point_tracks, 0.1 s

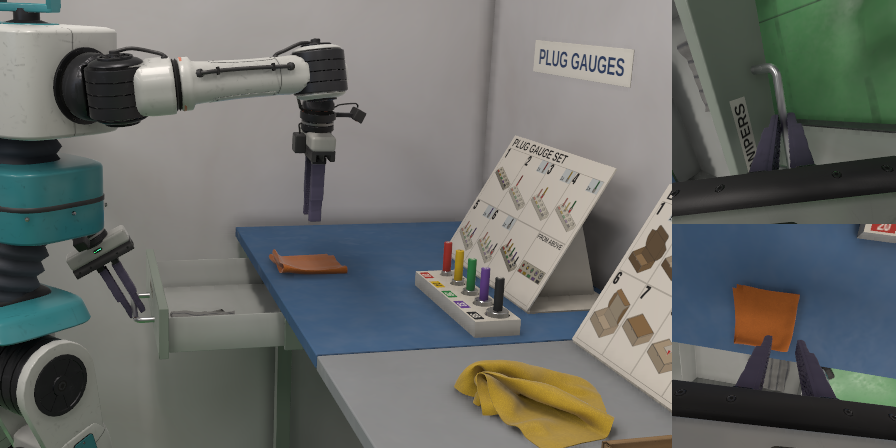R -47 -24 1840, -6 95 30, 24 31 -92, 36. L -417 175 1922, 43 84 32, -87 49 -12, 12. Base. Camera 1350, 3 -97 -23
0: (314.7, 151.9, 1.804)
1: (308.2, 206.6, 1.866)
2: (314.3, 215.0, 1.814)
10: (104.6, 259.4, 1.884)
11: (127.4, 311.3, 1.920)
12: (141.0, 303.7, 1.924)
base: (0.000, 0.000, 0.000)

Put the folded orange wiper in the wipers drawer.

0: (319.6, 150.3, 1.806)
1: (313.4, 204.9, 1.868)
2: (319.7, 213.3, 1.817)
10: (104.3, 258.1, 1.884)
11: (129.7, 308.5, 1.921)
12: (138.3, 303.7, 1.923)
